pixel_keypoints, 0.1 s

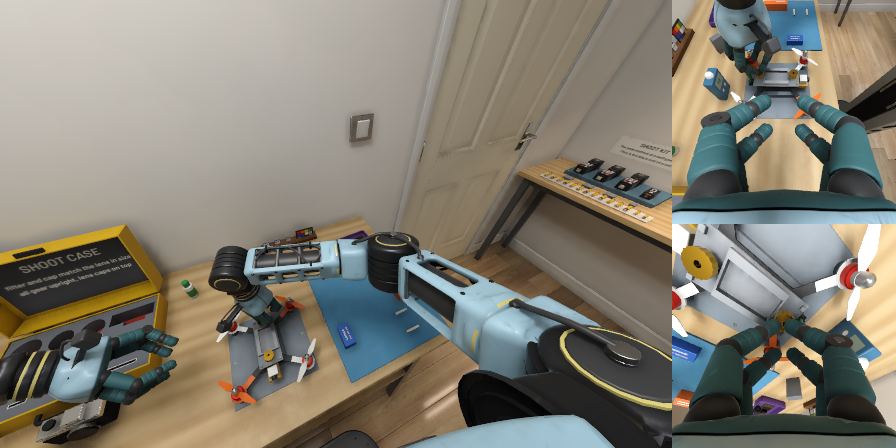R -188 233 590, 5 67 74, -89 -31 34, 3, tips 19 -11 131, 19 8 130, -19 10 131, -19 -11 131. L -320 252 419, 72 25 65, 41 61 -68, 26, tips 19 21 131, 19 -21 131, -19 -21 131, -19 21 131. Base. Camera 1456, 0 -75 -67

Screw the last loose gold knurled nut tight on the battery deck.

R413603506433644487430628509t500503499i500511504m500501500r500500500 L234715503328716507331684498t500500500i500500500m500499500r500501500 B500500500
